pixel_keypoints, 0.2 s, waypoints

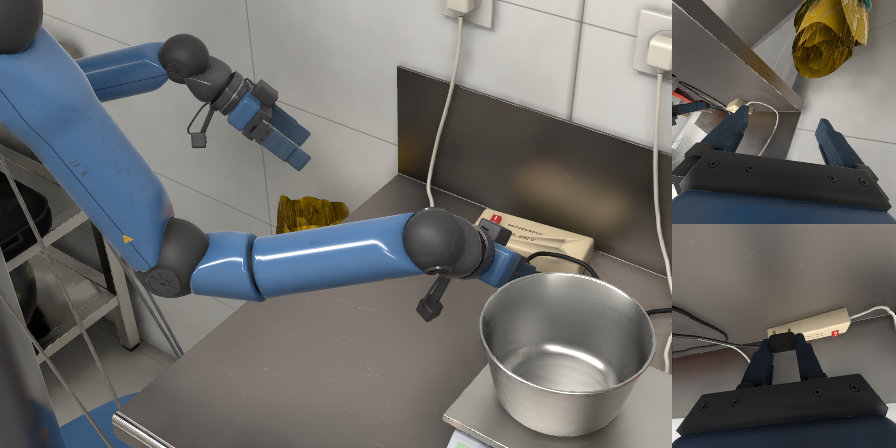R 237 58 1349, 55 17 82, -72 -40 57, 33. L -57 -120 1574, 77 57 29, -3 -43 90, 94. Camera 962, -5 -79 -62

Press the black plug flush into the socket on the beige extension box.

R633504500684538501673527489 L403315500
